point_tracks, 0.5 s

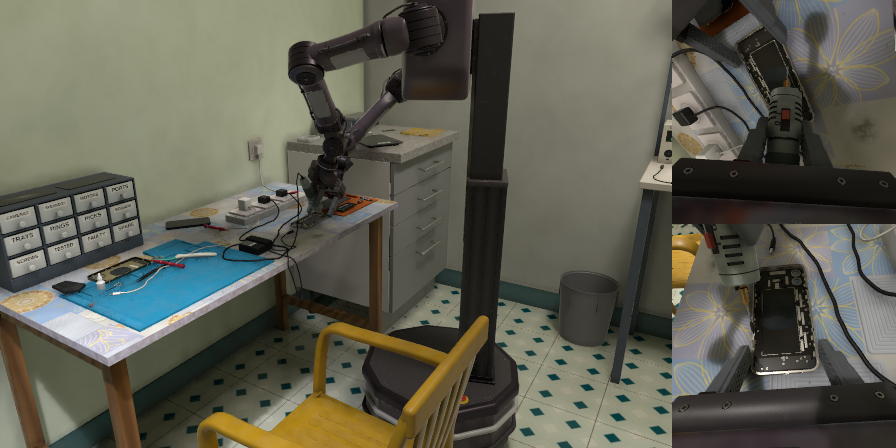R -57 -44 1903, -34 87 -35, -86 -15 48, 76. L -75 -82 1786, -34 81 48, 44 59 -68, 34. Base. Camera 603, -2 -94 -33
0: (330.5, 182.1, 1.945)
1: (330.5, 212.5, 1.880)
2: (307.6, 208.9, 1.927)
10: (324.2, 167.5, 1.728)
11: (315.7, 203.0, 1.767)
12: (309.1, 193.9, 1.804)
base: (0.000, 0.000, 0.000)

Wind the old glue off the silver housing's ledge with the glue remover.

0: (330.4, 182.1, 1.945)
1: (329.4, 212.4, 1.882)
2: (308.3, 209.0, 1.925)
10: (323.2, 167.4, 1.724)
11: (312.5, 200.4, 1.772)
12: (310.1, 197.2, 1.786)
